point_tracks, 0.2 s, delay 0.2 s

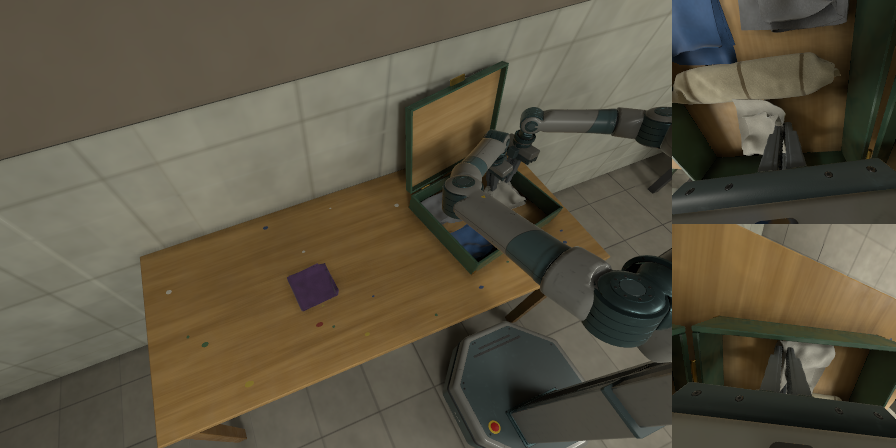R 672 -182 1401, 2 65 76, 52 64 -57, 9. L 607 -147 1382, 31 48 82, -51 -65 57, 6. Base. Camera 1168, -4 -54 -84
0: (516.2, 152.4, 1.311)
1: (502.3, 174.8, 1.410)
2: (508.2, 179.0, 1.393)
10: (492.5, 166.5, 1.283)
11: (488.4, 183.3, 1.389)
12: (493.5, 187.2, 1.374)
base: (0.000, 0.000, 0.000)

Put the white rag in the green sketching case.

0: (510.8, 154.0, 1.336)
1: (496.8, 175.3, 1.437)
2: (501.9, 179.2, 1.423)
10: (487.4, 167.9, 1.309)
11: (483.1, 183.7, 1.417)
12: (487.6, 187.4, 1.403)
